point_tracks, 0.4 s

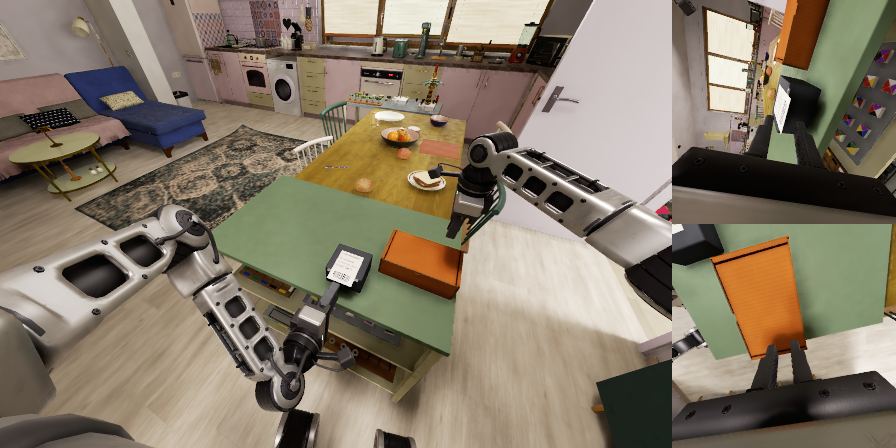R 291 15 560, 0 73 68, 45 -61 65, 18. L -6 162 521, 39 -46 80, -8 85 53, 30. Base. Camera 551, 0 -73 -68
0: (471.1, 189.1, 0.478)
1: (450.3, 234.1, 0.548)
2: (452.0, 224.4, 0.573)
10: (306.8, 337.3, 0.426)
11: (331.5, 299.8, 0.534)
12: (333.1, 285.3, 0.508)
base: (0.000, 0.000, 0.000)

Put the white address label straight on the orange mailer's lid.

0: (471.1, 189.2, 0.478)
1: (450.3, 234.1, 0.548)
2: (452.0, 224.5, 0.573)
10: (314.6, 323.1, 0.453)
11: (336.3, 290.0, 0.562)
12: (338.0, 275.7, 0.536)
